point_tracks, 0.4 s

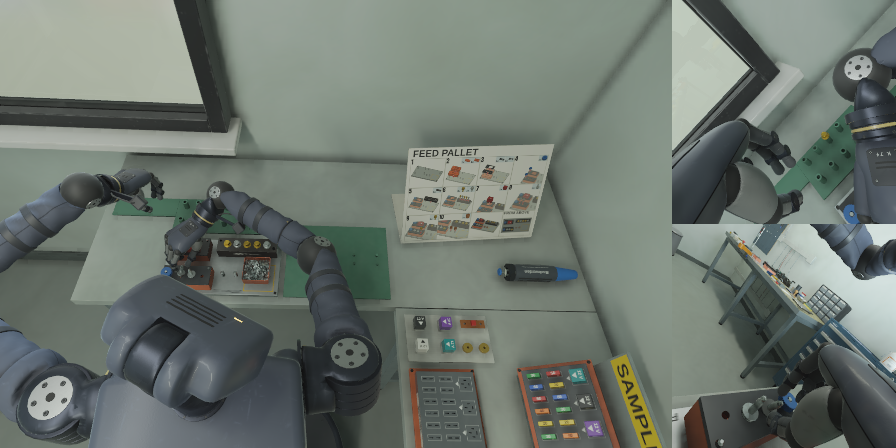R -413 112 1081, -32 74 59, -59 33 -74, 9, tips 15 30 124, 16 65 125, 6 43 74, -10 40 66, -21 39 60. L -461 -57 1009, -2 48 88, -27 84 -47, 24, tips 16 -27 125, 24 -66 125, 6 -66 126, -10 -40 66, -21 -39 60. Camera 1062, 5 -55 -84
0: (186.0, 232.1, 1.010)
1: (186.1, 262.4, 1.092)
2: (176.5, 266.8, 1.070)
3: (0.015, 0.030, 0.124)
4: (0.016, 0.065, 0.125)
5: (0.006, 0.043, 0.074)
6: (-0.010, 0.040, 0.066)
7: (-0.021, 0.039, 0.060)
10: (131.2, 172.3, 0.904)
11: (147.1, 207.7, 0.999)
12: (155.5, 193.4, 1.019)
13: (0.016, -0.027, 0.125)
14: (0.024, -0.066, 0.125)
15: (0.006, -0.066, 0.126)
16: (-0.010, -0.040, 0.066)
17: (-0.021, -0.039, 0.060)

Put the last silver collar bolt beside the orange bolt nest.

0: (185.8, 233.6, 1.013)
1: (184.6, 264.3, 1.091)
2: (177.7, 267.5, 1.076)
3: (0.015, 0.035, 0.124)
4: (0.016, 0.058, 0.125)
5: (0.006, 0.044, 0.074)
6: (-0.010, 0.041, 0.066)
7: (-0.021, 0.039, 0.059)
10: (131.2, 172.3, 0.903)
11: (147.0, 207.7, 0.999)
12: (155.5, 193.3, 1.019)
17: (-0.022, -0.039, 0.059)
